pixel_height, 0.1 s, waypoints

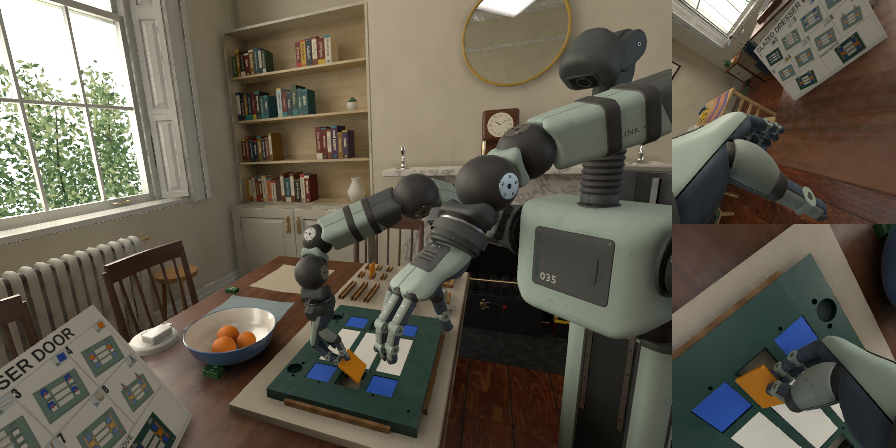R -8 451 672, 69 70 -21, -61 71 35, 0, tips 13 34 103, 20 44 105, 6 45 105, -8 36 47. L 85 236 392, 0 100 0, 90 0 44, 81, tips 13 10 103, 18 -89 104, 3 -89 105, -11 -90 102. Base. Camera 539, -1 23 97, 100 6 0

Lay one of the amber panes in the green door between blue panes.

R343362078500499502500t507539471i495479488m497480486r500500500 L414333303500500500500 B500500500
